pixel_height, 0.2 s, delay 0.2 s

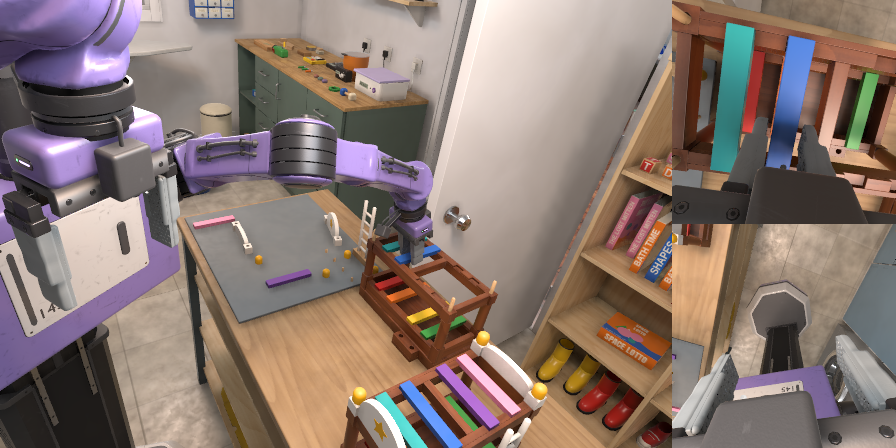R -167 249 306, 0 100 0, -50 0 -87, 94. L 236 600 833, 22 97 14, 52 0 -86, 31. Base. Camera 793, 5 54 84, 100 -10 0

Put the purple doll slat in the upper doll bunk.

R115256544 L408240228499500502500 B500500500
